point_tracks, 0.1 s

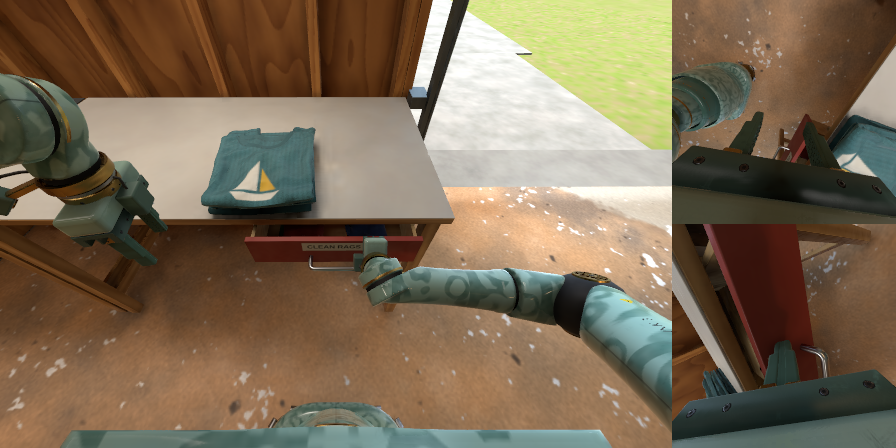R 84 72 623, -1 -15 99, 0 99 15, 0. L -303 29 392, 0 62 79, -18 -77 61, 56. Base. Head 0 52. Camera 1297, 0 -62 -78
0: (374.9, 265.0, 0.504)
1: (367.1, 246.6, 0.621)
2: (366.9, 254.0, 0.624)
10: (92.7, 186.9, 0.297)
11: (157.4, 222.8, 0.415)
12: (143.8, 260.8, 0.368)
base: (0.000, 0.000, 0.000)
head: (-0.001, 0.900)

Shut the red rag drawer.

0: (373.8, 258.4, 0.523)
1: (366.5, 239.9, 0.639)
2: (366.3, 247.2, 0.642)
10: (94.0, 186.3, 0.299)
11: (158.1, 222.4, 0.416)
12: (144.6, 260.2, 0.370)
